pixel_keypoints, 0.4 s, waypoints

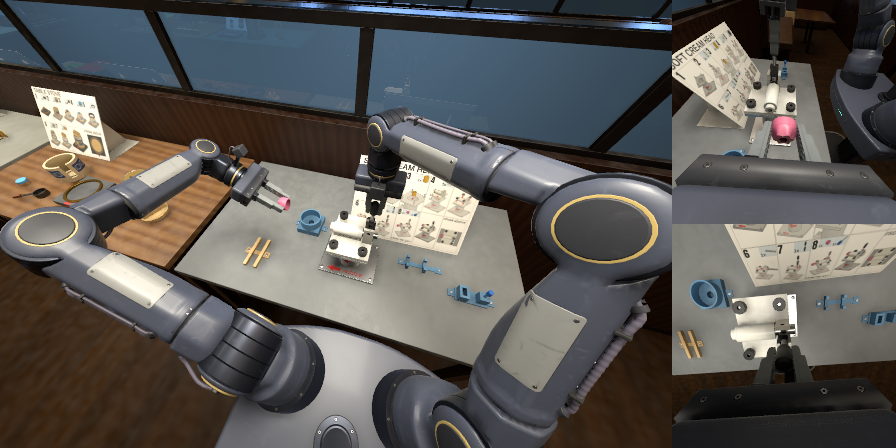R 102 -40 596, 0 61 79, 96 22 -17, 21. L -151 -60 628, 83 50 25, -28 76 -58, 34. Base. Camera 743, 0 -61 -79

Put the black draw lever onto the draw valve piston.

R543430522531479517542482521 L406432500443475505449459495 B500500500
